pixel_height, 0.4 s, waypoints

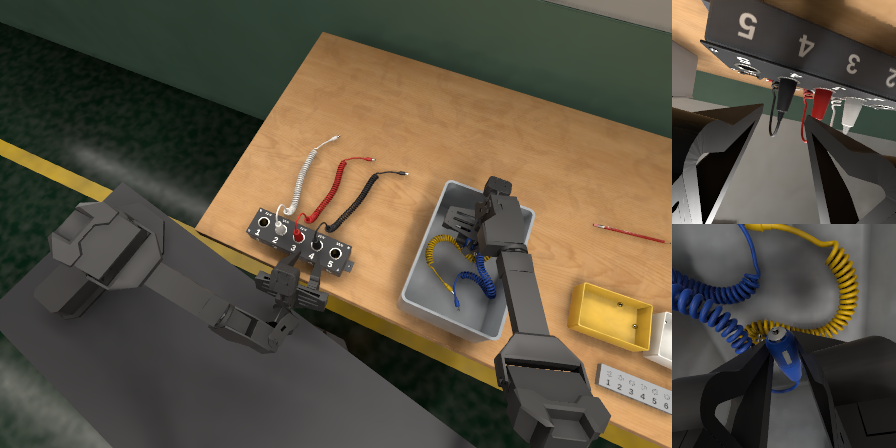R 272 794 270, 1 100 -1, -91 1 42, 18. L -90 760 235, 30 34 89, -94 -1 33, 40. Camera 849, -3 92 38, 100 4 0

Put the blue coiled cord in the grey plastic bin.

R466245046500500500538 L307257089500500500500
